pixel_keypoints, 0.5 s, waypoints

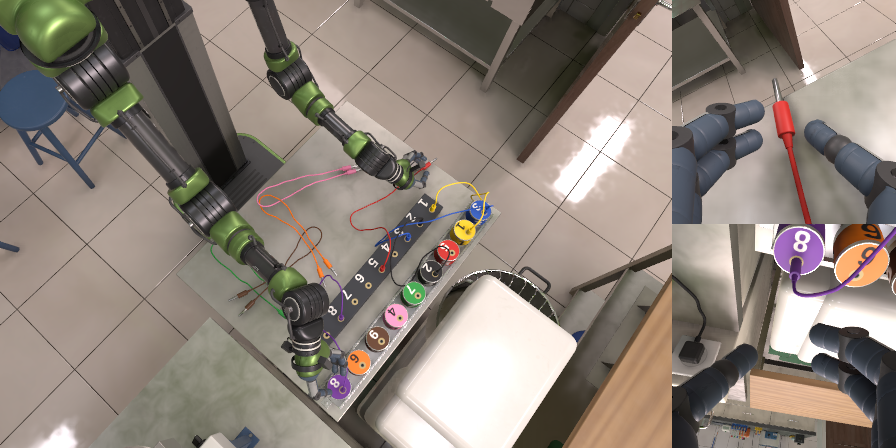R -7 356 1091, 38 63 68, 44 -77 46, 36, tips 0 -27 146, 12 26 147, -12 26 146. L 269 -176 1490, 64 -27 72, 37 93 3, 28, tips 0 23 145, 12 -22 147, -12 -22 147. Base. Camera 1369, 1 -33 -94

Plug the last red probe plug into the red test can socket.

R474697500t500500500i500500500m500500500 L566426510589421509585407509t500491500i500509500m500509500 B500500500
